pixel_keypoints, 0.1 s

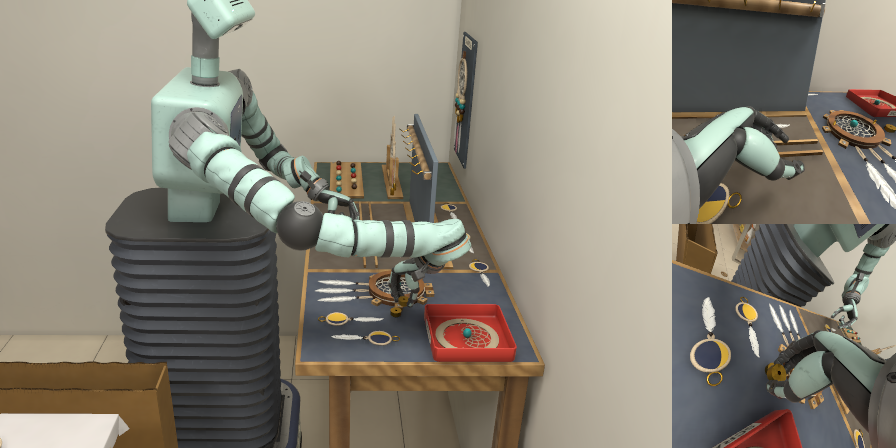R 147 162 1383, 0 91 42, -62 -33 72, 18, tips 13 23 104, 20 55 105, 5 53 105. L 27 5 1684, 18 91 -37, -97 10 -22, 20, tips 13 -17 105, 13 -62 105, 5 -36 62. Base. Camera 798, 0 -91 -42

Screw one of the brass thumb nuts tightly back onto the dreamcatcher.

R567517533569592536561586527t501514496i499493498m500493497 L501441500501503500517500501t500500500i500500500m500500500 B500500500
